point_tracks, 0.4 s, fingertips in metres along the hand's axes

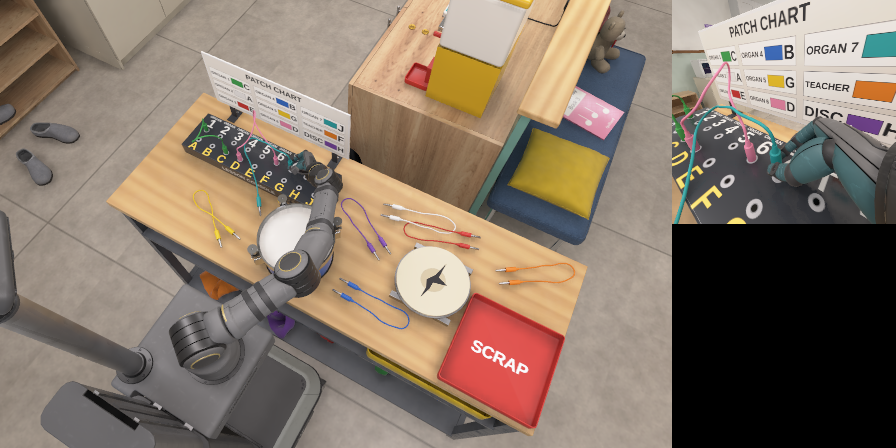R -137 -183 1416, -72 14 68, 24 -87 44, 2, tips 14 30 105, 13 50 106, 6 38 52. Base. Camera 1259, 0 -45 -89
0: (317.4, 154.5, 1.334)
1: (289.7, 166.9, 1.411)
2: (291.8, 161.1, 1.421)
3 thumb: (0.014, 0.030, 0.105)
4 index: (0.013, 0.050, 0.106)
5 middle: (0.006, 0.038, 0.052)
base: (0.000, 0.000, 0.000)

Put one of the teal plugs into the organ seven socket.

0: (317.3, 155.7, 1.339)
1: (289.8, 167.8, 1.416)
2: (291.6, 162.6, 1.425)
3 thumb: (0.014, 0.032, 0.104)
4 index: (0.014, 0.048, 0.106)
